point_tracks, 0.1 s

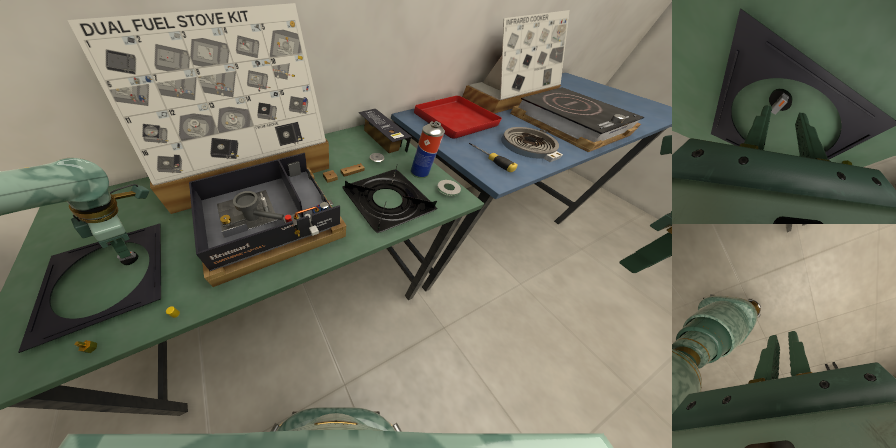R 429 51 334, 1 64 77, 94 -27 21, 14. L -531 57 587, -25 67 70, 68 64 -37, 34. Base. Head 0 50. Camera 545, 0 -64 -76
0: (755.0, 197.2, 0.242)
1: (632.2, 262.9, 0.330)
2: (648.3, 255.7, 0.337)
10: (98.4, 211.9, 0.503)
11: (123.7, 253.5, 0.577)
12: (116.2, 238.9, 0.597)
base: (0.000, 0.000, 0.000)
head: (0.000, 0.870)

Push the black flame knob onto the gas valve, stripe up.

0: (755.1, 197.1, 0.242)
1: (632.2, 262.9, 0.330)
2: (648.3, 255.7, 0.337)
10: (107.1, 208.8, 0.513)
11: (121.8, 252.6, 0.576)
12: (120.9, 236.4, 0.604)
